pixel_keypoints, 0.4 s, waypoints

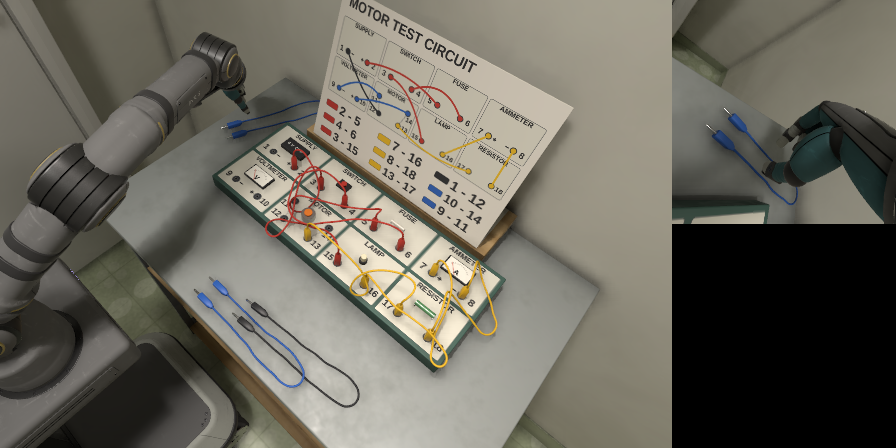R -196 -256 929, 26 49 83, -33 -76 56, 13, tips 13 22 104, 13 57 106, 5 37 62. Base. Camera 744, 4 -54 -84

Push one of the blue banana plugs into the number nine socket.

R369274551395338556392327549t500500500m500500500 B500500500
